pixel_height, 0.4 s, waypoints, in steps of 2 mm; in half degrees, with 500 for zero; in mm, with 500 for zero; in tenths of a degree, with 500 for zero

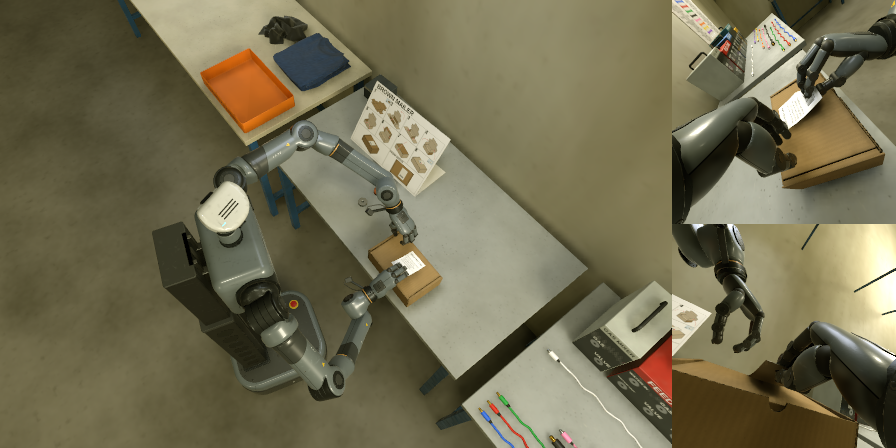R 188 1526 624, 70 41 59, 45 -89 7, 0, tips 16 39 123, 24 49 123, 6 54 123, -13 52 120. L 193 1507 743, -1 100 0, -69 -1 73, 23, tips 17 -27 124, 25 -67 124, 6 -67 125, -14 -67 121. Base. Camera 2438, -3 88 47, 100 3 0

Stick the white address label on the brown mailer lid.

R399268455t503514495i499489495m500495498r500499499 L410255461500499500501t500500500i500500501m500500500r500500500 B500500500
